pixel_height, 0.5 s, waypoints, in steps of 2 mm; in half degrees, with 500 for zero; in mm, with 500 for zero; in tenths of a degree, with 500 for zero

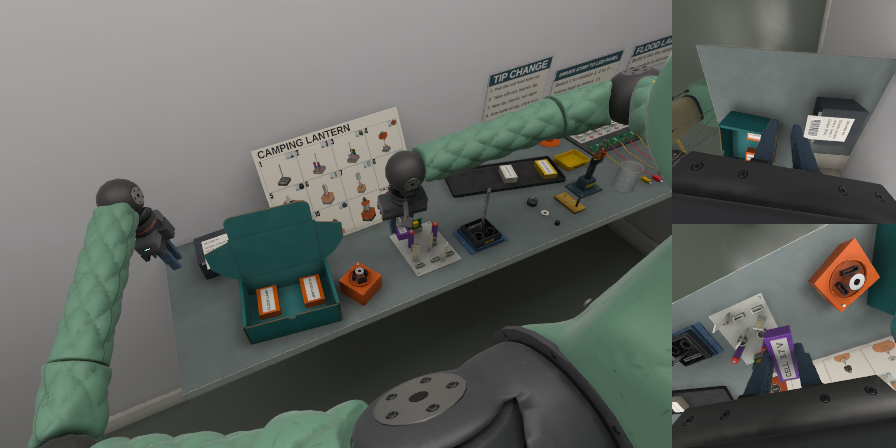R 87 770 755, -3 99 17, -97 1 -22, 29. L -464 723 649, 17 99 4, -22 0 97, 20. Base. Camera 1805, -7 70 71, 99 10 0

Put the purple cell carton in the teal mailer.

R354255515500499501497 L174259541 B500500500
